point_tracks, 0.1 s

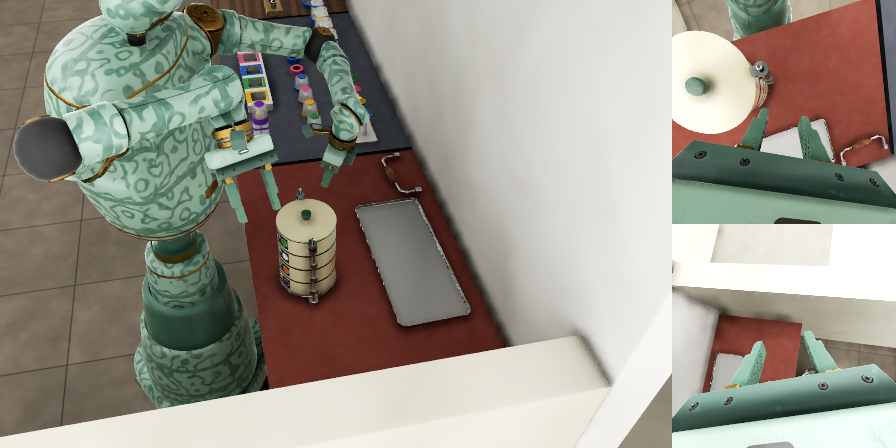R -136 -26 1121, 28 93 25, -86 36 -37, 54. L -19 -124 1646, -25 63 74, 31 -67 67, 42. Base. Camera 2134, 2 -70 -71
0: (235.7, 142.9, 1.091)
1: (276.4, 200.9, 1.134)
2: (238.3, 215.8, 1.107)
10: (339.5, 141.6, 1.558)
11: (331.5, 167.8, 1.667)
12: (324.0, 182.6, 1.626)
base: (0.000, 0.000, 0.000)

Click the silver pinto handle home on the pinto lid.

0: (235.8, 142.8, 1.091)
1: (276.5, 200.8, 1.135)
2: (238.4, 215.7, 1.107)
10: (347.4, 132.1, 1.589)
11: (339.0, 158.3, 1.698)
12: (331.9, 172.7, 1.657)
